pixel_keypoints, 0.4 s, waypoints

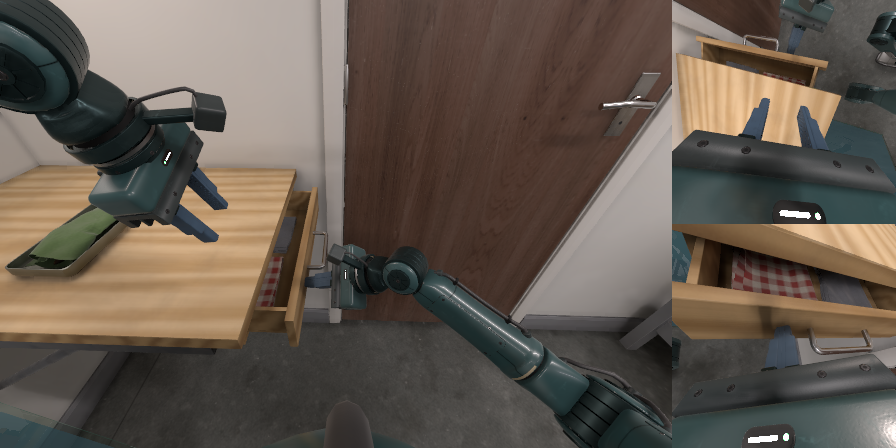R -50 121 543, -77 23 60, 2 -92 38, 0. L -164 -8 345, 20 50 84, -3 86 -51, 40. Base. Head 2 38. Camera 1179, 0 -79 -61

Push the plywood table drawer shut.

R497575499452593497453574501 L299389504369519501382462502 B500500499 E500500
